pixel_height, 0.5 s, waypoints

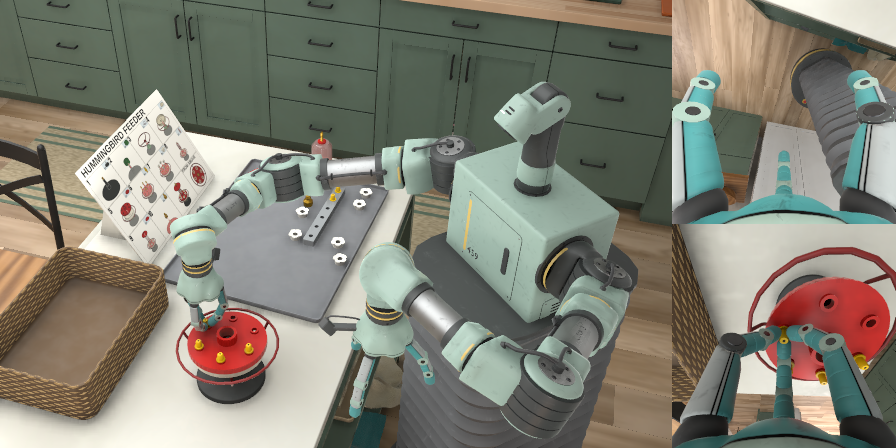R -263 1223 1189, 0 100 0, 73 0 -68, 7, tips 0 -12 147, 11 6 147, -8 5 147. L 86 1038 885, 0 100 0, -47 0 88, 142, tips 0 82 147, 71 -41 147, -71 -41 147. Base. Camera 1362, 1 63 78, 100 -1 0

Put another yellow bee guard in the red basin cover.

R204318147500499500508t500495500i504503500m496503500 L379375324500500500500 B500500500
